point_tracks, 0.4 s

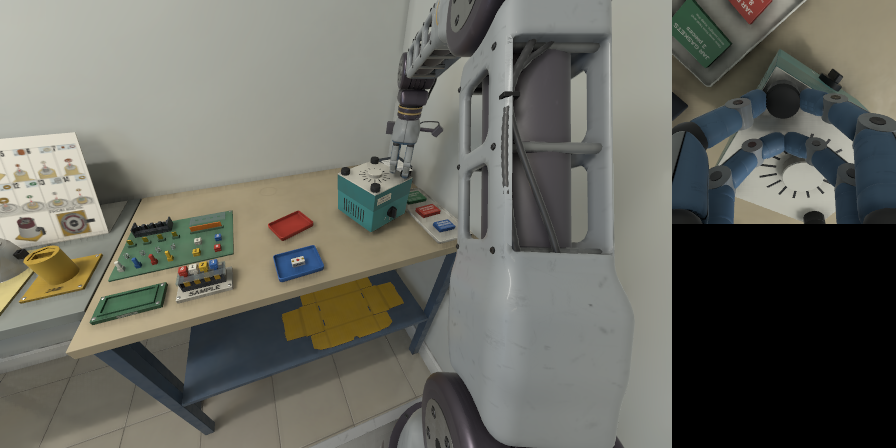R 189 -161 730, 0 78 62, -31 59 -74, 21, tips 19 -19 146, 18 19 146, -18 5 142, -18 -6 142. Base. Head -19 39. Camera 503, 0 -78 -63
0: (405.7, 127.8, 0.655)
1: (399.4, 166.1, 0.746)
2: (397.8, 172.1, 0.715)
3: (0.019, -0.019, 0.146)
4: (0.018, 0.019, 0.146)
5: (-0.018, 0.005, 0.142)
6: (-0.018, -0.006, 0.142)
base: (0.000, 0.000, 0.000)
head: (-0.334, 0.677)

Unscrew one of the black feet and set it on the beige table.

0: (405.5, 127.9, 0.658)
1: (400.2, 166.3, 0.747)
2: (396.6, 172.0, 0.718)
3: (0.019, -0.020, 0.146)
4: (0.018, 0.020, 0.147)
5: (-0.018, 0.007, 0.142)
6: (-0.018, -0.007, 0.142)
